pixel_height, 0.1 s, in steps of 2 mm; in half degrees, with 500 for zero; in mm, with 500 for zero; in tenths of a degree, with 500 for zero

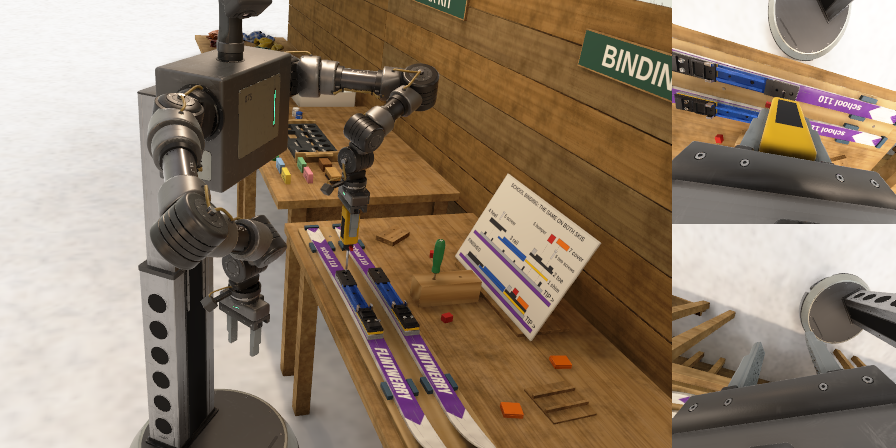R -137 883 1177, 0 100 0, -77 0 63, 58. L 100 799 1616, 1 100 1, -31 -1 95, 42. Base. Camera 1836, 3 44 90, 100 -8 0

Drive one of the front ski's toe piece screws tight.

R242342476 L349226521500500500490 B500500500
